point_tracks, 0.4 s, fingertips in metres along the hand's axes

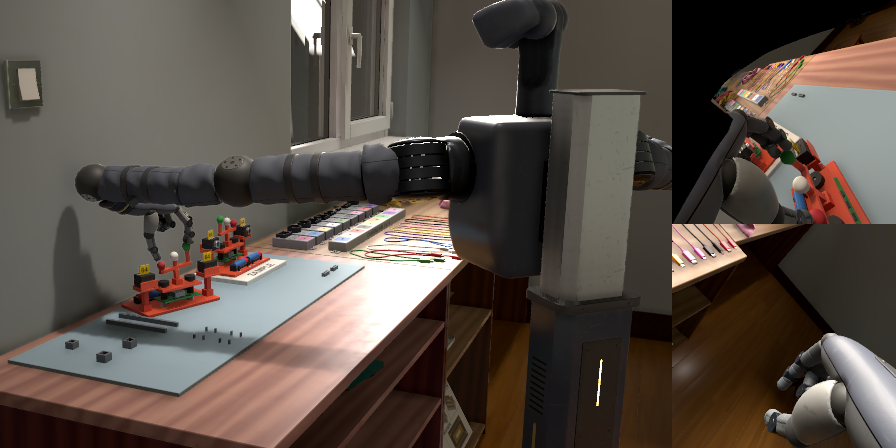R 617 -105 2161, 7 98 20, 23 -21 95, 13, tips 15 27 124, 15 66 126, 7 44 74, -10 40 66, -22 39 60. L -344 45 1715, 24 88 42, -70 45 -55, 63, tips 14 -4 124, 24 -82 126, 6 -82 126, -10 -41 66, -21 -39 59. Base. Camera 551, 2 -98 -21
0: (565.1, 139.0, 2.137)
1: (566.1, 184.9, 2.146)
2: (565.7, 182.8, 2.177)
3 thumb: (0.015, 0.027, 0.124)
4 index: (0.015, 0.066, 0.126)
5 middle: (0.007, 0.044, 0.074)
6 ring: (-0.010, 0.040, 0.066)
7 little: (-0.022, 0.039, 0.060)
10: (153.9, 193.7, 1.664)
11: (156.6, 253.5, 1.692)
12: (188.5, 235.1, 1.737)
13 thumb: (0.014, -0.004, 0.124)
14 index: (0.024, -0.082, 0.126)
15 middle: (0.006, -0.082, 0.126)
16 ring: (-0.010, -0.041, 0.066)
17 little: (-0.021, -0.039, 0.059)
base: (0.000, 0.000, 0.000)

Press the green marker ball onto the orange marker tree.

0: (565.3, 138.9, 2.137)
1: (566.3, 184.7, 2.146)
2: (565.9, 182.8, 2.176)
5 middle: (0.006, 0.044, 0.074)
7 little: (-0.021, 0.039, 0.060)
10: (154.0, 193.5, 1.664)
11: (158.0, 252.5, 1.693)
12: (187.1, 236.0, 1.734)
13 thumb: (0.015, -0.011, 0.124)
15 middle: (0.007, -0.082, 0.125)
17 little: (-0.021, -0.040, 0.059)
